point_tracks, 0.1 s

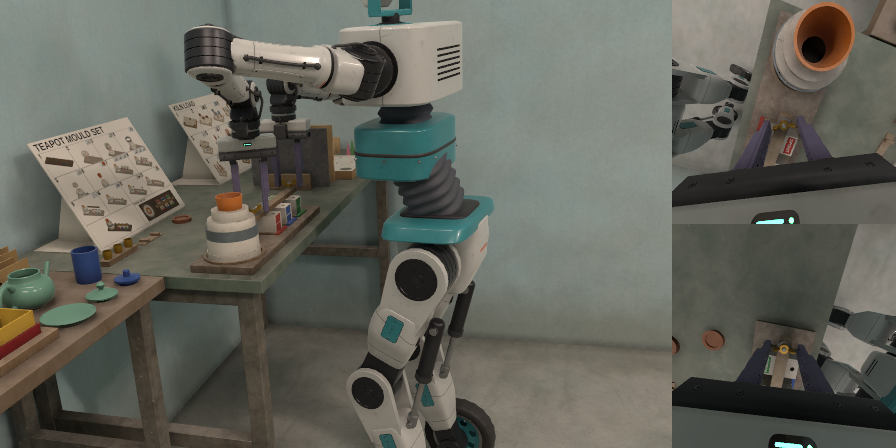R -125 -112 1807, 6 96 29, 97 1 -23, 49. L -193 -39 1577, 6 96 29, -98 11 -17, 49. Base. Camera 496, -6 -96 -29
0: (284.3, 136.1, 1.772)
1: (275.6, 180.9, 1.815)
2: (300.3, 180.8, 1.799)
10: (247.0, 155.5, 1.543)
11: (237.1, 208.0, 1.571)
12: (266.7, 204.8, 1.583)
base: (0.000, 0.000, 0.000)

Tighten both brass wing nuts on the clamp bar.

0: (284.4, 136.0, 1.772)
1: (275.5, 181.0, 1.812)
2: (300.6, 180.5, 1.801)
10: (247.1, 155.4, 1.543)
11: (237.3, 208.2, 1.569)
12: (266.7, 204.5, 1.585)
